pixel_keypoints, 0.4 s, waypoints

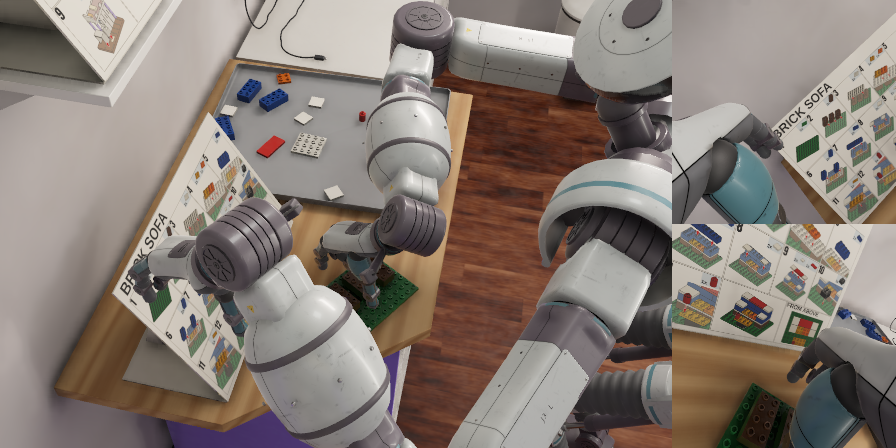R 19 102 1410, 0 66 75, -72 -52 46, 71, tips 22 -5 153, 22 118 154, 9 55 93. L -194 113 1075, 0 66 75, 87 37 -32, 119, tips 21 14 152, 30 -130 154, 6 -130 154. Base. Camera 1183, 1 -66 -75

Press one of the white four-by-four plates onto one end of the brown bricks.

R517467535533546537501519528t500511500i499490500m499500501 L349536500 B500500500
